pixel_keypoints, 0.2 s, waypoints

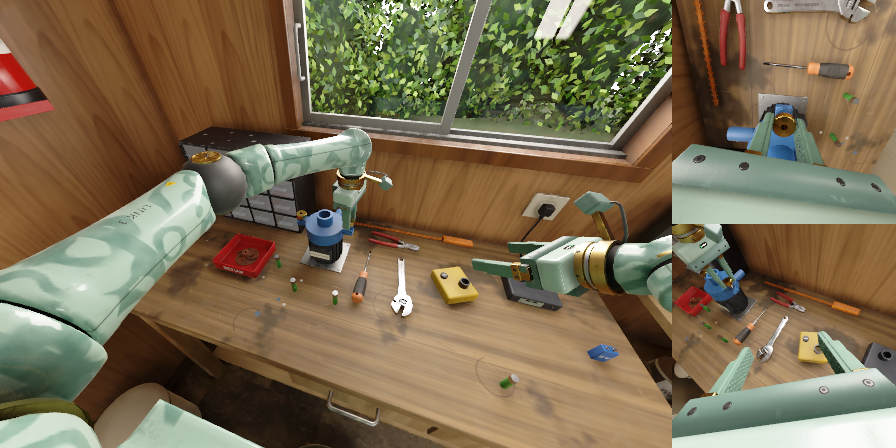R 307 61 424, -32 4 95, 91 -28 32, 90. L 37 -9 633, 0 75 66, -43 60 -68, 29. Base. Head 17 41. Camera 576, 0 -75 -66

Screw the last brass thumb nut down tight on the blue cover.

R747559500 L514439500510500507514489493 B500500500
